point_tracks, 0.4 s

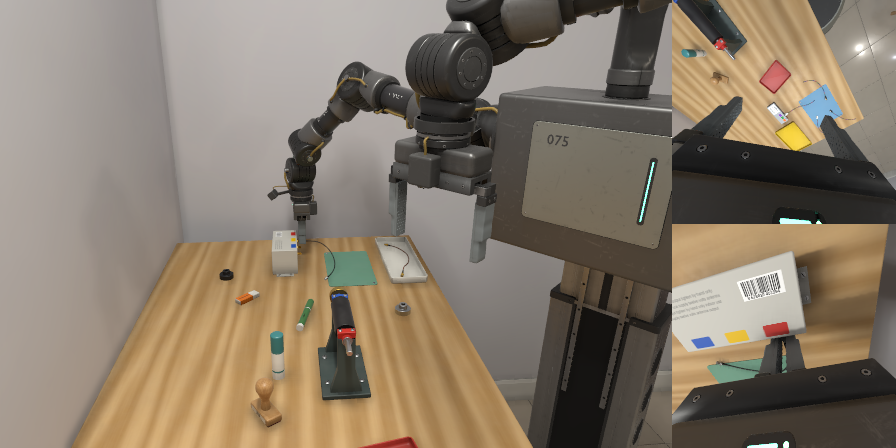R -100 45 1510, 1 96 27, -8 -27 96, 7. L 127 18 649, 0 93 36, 71 25 -66, 110. Base. Camera 635, 0 -93 -36
0: (300.3, 198.7, 1.477)
1: (301.3, 239.6, 1.497)
2: (301.2, 236.9, 1.523)
10: (441.5, 143.4, 0.606)
11: (480.3, 251.6, 0.606)
12: (394.5, 223.9, 0.692)
base: (0.000, 0.000, 0.000)

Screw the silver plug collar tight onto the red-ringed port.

0: (300.1, 198.0, 1.496)
1: (301.3, 239.5, 1.492)
2: (301.1, 237.4, 1.530)
10: (441.4, 143.6, 0.605)
11: (480.4, 251.9, 0.605)
12: (394.4, 224.1, 0.691)
